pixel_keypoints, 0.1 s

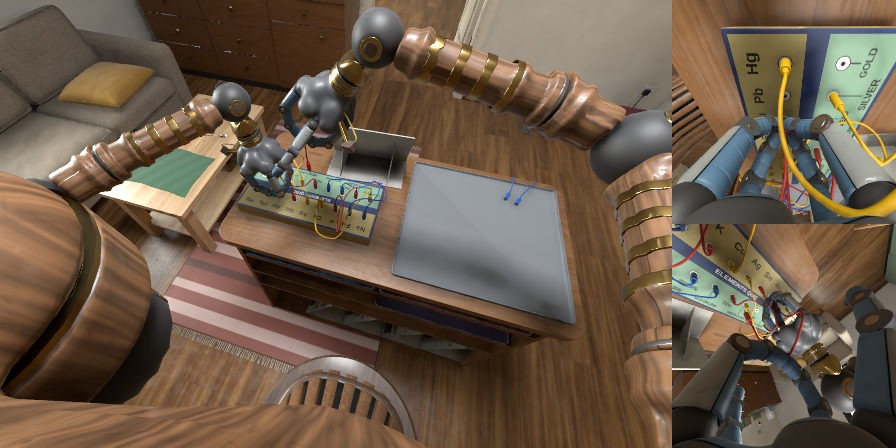R -88 -204 665, -54 31 78, -78 -53 -34, 0, tips 0 -7 162, 115 0 177, 0 8 162, -116 0 177. L -173 -101 848, 21 60 77, -44 -65 62, 5, tips 0 12 178, 10 0 178, 1 -12 179, -15 1 179. Base. Camera 724, 0 -55 -83

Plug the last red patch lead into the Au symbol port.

R488321500t500504497i501500500m500492494r500500500 L426404503442448499443452506t500480487i471500479m499533476r532499478 B500500500
